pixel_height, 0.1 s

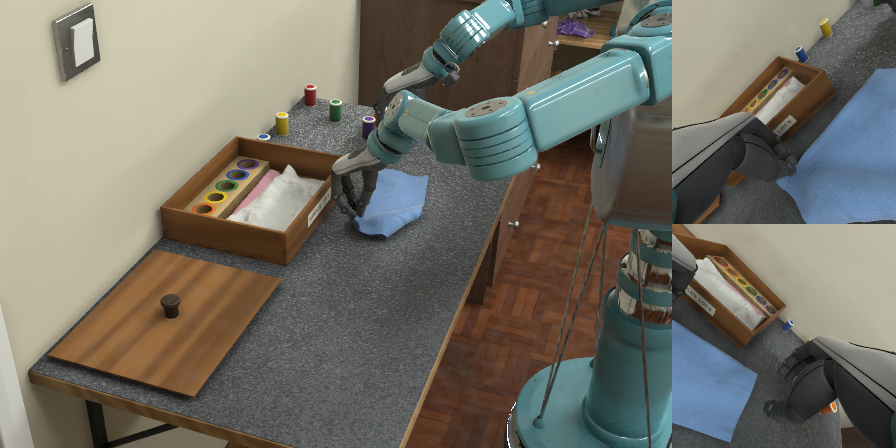R 134 742 1549, 0 100 0, -93 0 36, 41, tips 15 19 124, 21 74 125, 4 74 125. L 45 802 1344, 5 100 -2, 93 -5 -36, 0, tips 13 -40 125, 21 -48 125, 4 -49 126. Base. Camera 845, 1 53 85, 100 -1 0

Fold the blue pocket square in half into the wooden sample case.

R400127103500500500500t500500500i500500500m500500500 L355207043500500500501t504479491i499513494m501506496 B500500500
